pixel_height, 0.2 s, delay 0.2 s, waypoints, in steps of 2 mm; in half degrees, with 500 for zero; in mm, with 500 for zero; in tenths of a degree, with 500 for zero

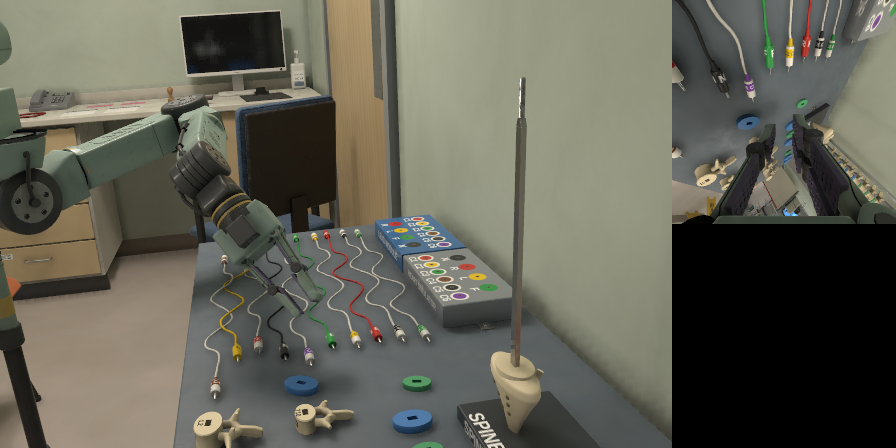R -71 359 807, 59 67 -45, 79 -59 15, 21. Base. Camera 1221, -2 30 95, 100 6 0

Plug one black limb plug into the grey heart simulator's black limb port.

R295297429510493514500 B500500500
